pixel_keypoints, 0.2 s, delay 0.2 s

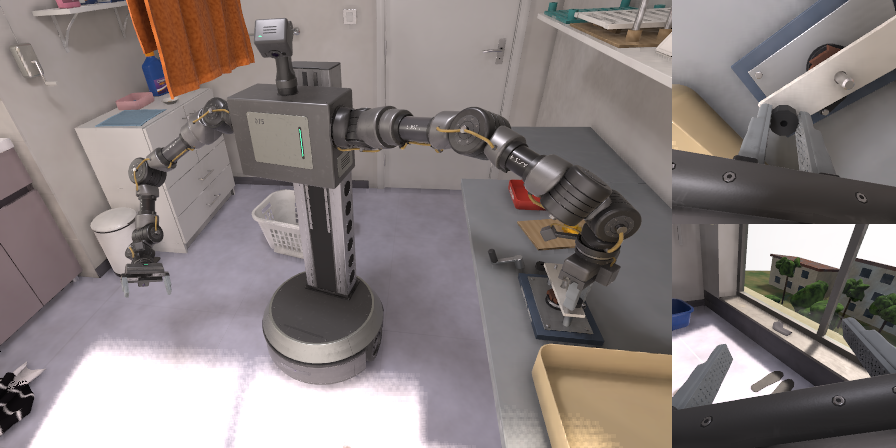R -590 212 1202, 48 52 -70, -81 -4 -59, 110. L 495 156 790, 7 83 56, 84 -35 41, 25. Base. Camera 1514, -7 -83 -56

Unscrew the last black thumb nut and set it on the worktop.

R308565500 L750541491736607483729612500 B500500500
